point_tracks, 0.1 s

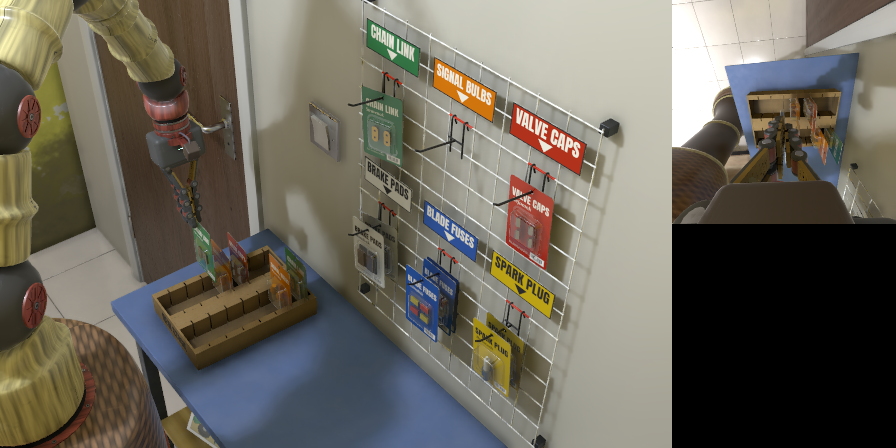R -272 -18 1659, 11 85 52, 83 -37 43, 0. Base. Camera 1249, -1 -77 -64
0: (178.5, 157.4, 1.596)
1: (186.4, 215.6, 1.654)
2: (196.0, 211.7, 1.663)
base: (0.000, 0.000, 0.000)

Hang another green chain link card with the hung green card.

0: (177.4, 135.4, 1.561)
1: (185.4, 195.9, 1.618)
2: (195.3, 192.1, 1.627)
